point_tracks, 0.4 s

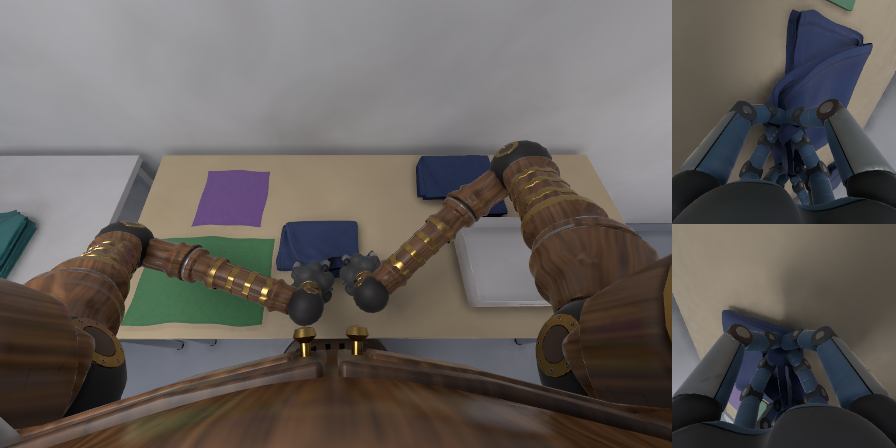R 74 140 895, -2 -7 100, -64 76 4, 9, tips 0 -14 174, 8 -2 171, -1 15 175, -14 0 174. L -69 162 883, -1 -7 100, -76 -64 -5, 9, tips 0 14 173, 10 4 171, -1 -14 174, -15 1 173. Base. Camera 1704, 0 -47 -88
0: (361.6, 274.6, 0.776)
1: (360.3, 261.9, 0.895)
2: (354.6, 268.7, 0.896)
3: (0.000, -0.014, 0.174)
4: (0.008, -0.002, 0.171)
5: (-0.001, 0.015, 0.175)
6: (-0.014, 0.000, 0.174)
10: (310.7, 283.5, 0.763)
11: (310.3, 269.8, 0.882)
12: (317.1, 275.4, 0.884)
13: (0.000, 0.014, 0.173)
14: (0.010, 0.004, 0.171)
15: (-0.001, -0.014, 0.174)
16: (-0.015, 0.001, 0.173)
base: (0.000, 0.000, 0.000)

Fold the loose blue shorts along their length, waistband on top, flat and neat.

0: (362.1, 271.8, 0.776)
1: (364.2, 258.9, 0.897)
2: (351.8, 273.5, 0.895)
3: (0.000, -0.030, 0.179)
4: (0.032, 0.000, 0.179)
5: (0.000, 0.031, 0.180)
6: (-0.031, 0.000, 0.179)
10: (310.1, 281.0, 0.764)
11: (305.6, 267.1, 0.884)
12: (320.8, 280.0, 0.884)
13: (0.000, 0.030, 0.179)
14: (0.034, -0.001, 0.180)
15: (0.000, -0.033, 0.179)
16: (-0.033, 0.000, 0.179)
